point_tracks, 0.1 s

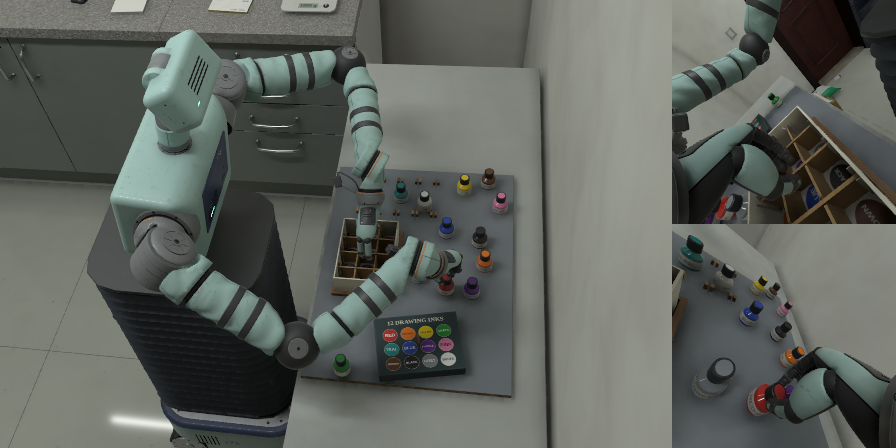R 242 119 1687, 9 62 78, 80 -51 32, 7, tips 13 26 104, 13 56 105, 5 37 57. L 67 60 1753, 6 67 74, 7 -74 67, 14, tips 12 -26 104, 18 -52 105, 3 -53 105. Base. Camera 1482, -9 -62 -78
0: (446.9, 244.6, 1.593)
1: (440.8, 280.4, 1.683)
2: (450.1, 273.8, 1.691)
3: (0.013, 0.026, 0.104)
4: (0.013, 0.056, 0.105)
5: (0.005, 0.037, 0.057)
10: (362.5, 213.4, 1.665)
11: (364.8, 243.5, 1.765)
12: (364.1, 254.9, 1.742)
13: (0.012, -0.026, 0.104)
14: (0.018, -0.052, 0.105)
15: (0.003, -0.053, 0.105)
base: (0.000, 0.000, 0.000)

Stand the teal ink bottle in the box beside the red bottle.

0: (445.9, 238.3, 1.579)
1: (441.1, 273.9, 1.670)
2: (448.0, 269.0, 1.676)
3: (0.015, 0.045, 0.098)
4: (0.016, 0.037, 0.099)
5: (0.005, 0.037, 0.056)
10: (363.5, 201.7, 1.648)
11: (365.5, 232.6, 1.748)
12: (365.6, 244.0, 1.726)
13: (0.012, -0.025, 0.104)
